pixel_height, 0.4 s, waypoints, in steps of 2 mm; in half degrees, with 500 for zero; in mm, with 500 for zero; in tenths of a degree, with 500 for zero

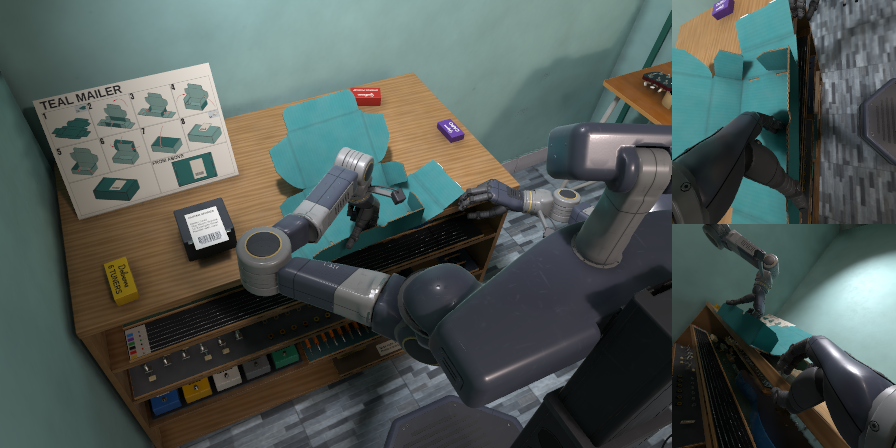R 353 1005 945, -77 63 12, -62 -78 9, 28, tips 15 25 124, 23 68 125, 6 68 125, -10 40 66, -21 39 60. L 68 969 826, -19 92 -33, -45 -38 -81, 96, tips 15 16 120, 24 -106 124, 4 -107 125, -10 -40 66, -22 -39 60. Base. Camera 1839, 1 75 66, 100 -1 0

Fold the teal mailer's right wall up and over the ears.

R460187447499469487501t500500500i500500500m500501500r500500500l500501500 L358236432497500501499t499500500i500500500m501485497r500500500l500500500
